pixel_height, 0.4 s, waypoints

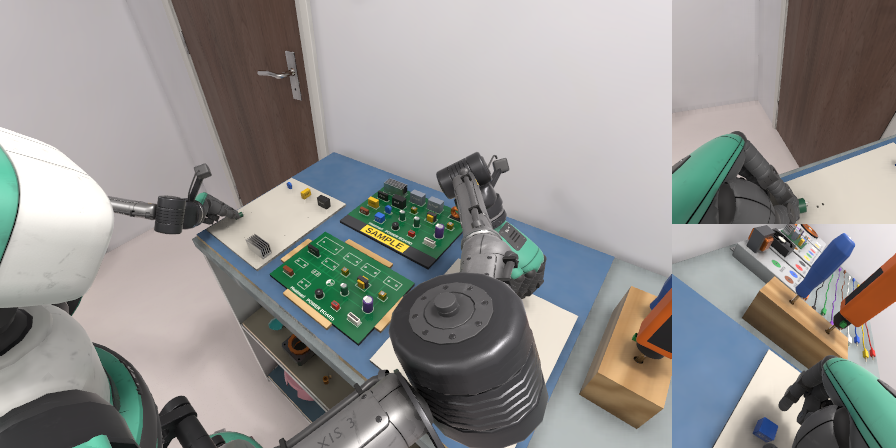R 254 491 380, 0 100 0, 72 0 -69, 21, tips 15 21 124, 15 71 125, 7 44 74, -10 40 66, -21 39 59. L -316 509 676, 51 75 42, 63 0 -78, 0, tips 14 -38 125, 18 -44 123, 6 -44 71, -9 -40 62, -21 -39 57. Base. Camera 551, -6 64 76, 100 10 0

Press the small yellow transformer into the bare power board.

R507283060500500500501t500500500i500500500m500500500r500500500l501500500 L234215033498501501501t502494499i499495502m500500501r499499501l500500501 B500500500
